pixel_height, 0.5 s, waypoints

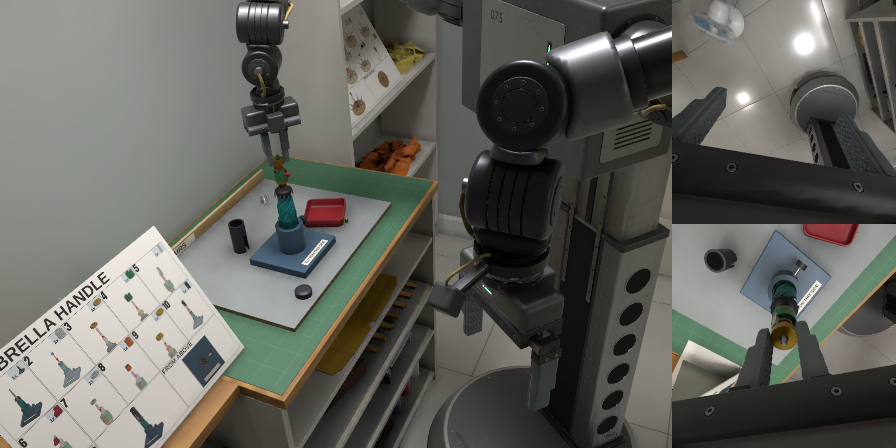R -187 633 1209, 0 100 0, 93 0 36, 25. L 130 521 488, 0 100 0, -38 0 93, 110. Base. Camera 902, -5 56 83, 100 10 0

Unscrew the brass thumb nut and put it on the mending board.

R277156269500398500493 L502357382 B500500500
